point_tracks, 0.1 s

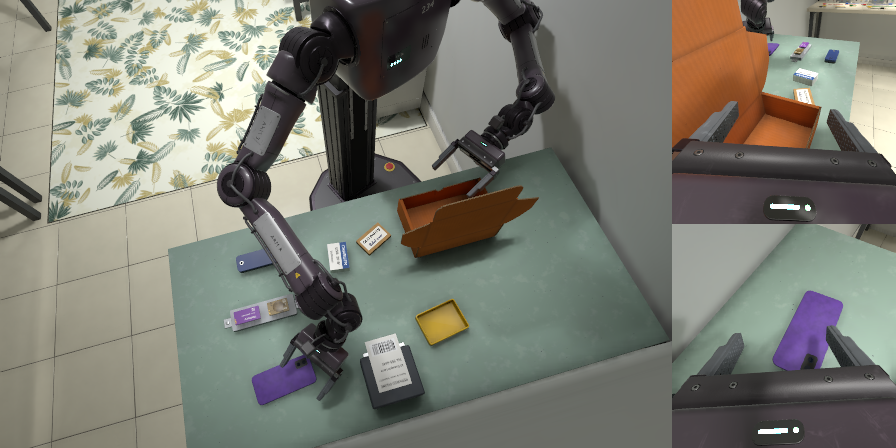R -76 354 953, -45 80 39, -78 -57 28, 102. L 296 -114 1042, -71 70 6, -59 -64 48, 110. Base. Camera 1070, -6 -43 -90
0: (324.9, 340.7, 0.906)
1: (322.5, 394.8, 0.936)
2: (282.6, 359.3, 0.970)
10: (487.6, 144.0, 1.034)
11: (434.4, 163.1, 1.073)
12: (472.1, 193.7, 1.010)
base: (0.000, 0.000, 0.000)

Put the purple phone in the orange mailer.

0: (324.1, 343.9, 0.897)
1: (317.0, 396.4, 0.932)
2: (282.8, 355.0, 0.973)
10: (487.6, 144.0, 1.034)
11: (434.4, 163.1, 1.073)
12: (472.1, 193.6, 1.010)
